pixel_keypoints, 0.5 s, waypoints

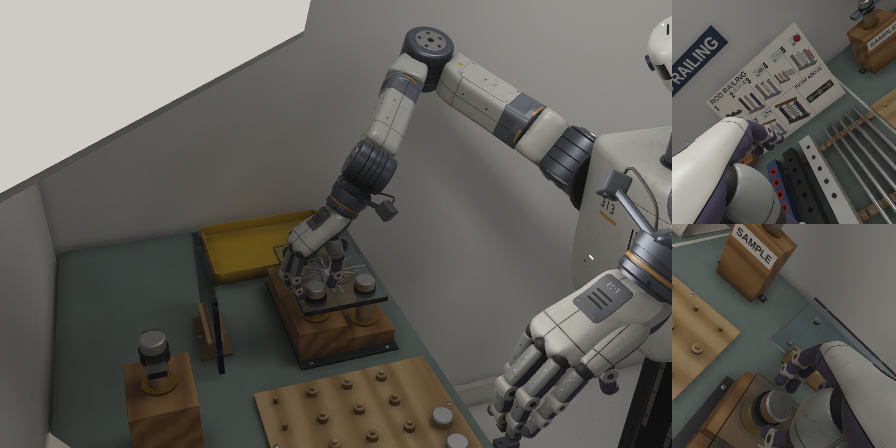R -35 104 1152, 0 86 50, -91 20 -35, 43, tips 15 18 124, 23 76 126, 6 76 125, -10 41 65, -21 39 60. L 207 162 637, 0 87 50, 96 -14 26, 96, tips 15 12 123, 21 -106 124, 4 -106 125, -13 -107 122, -28 -104 102. Base. Camera 1596, 0 -87 -50

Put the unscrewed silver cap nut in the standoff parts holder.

R477499500493601473463578526t500500500i500500500m500500500r500500500l500500500 L741601500 B500500500
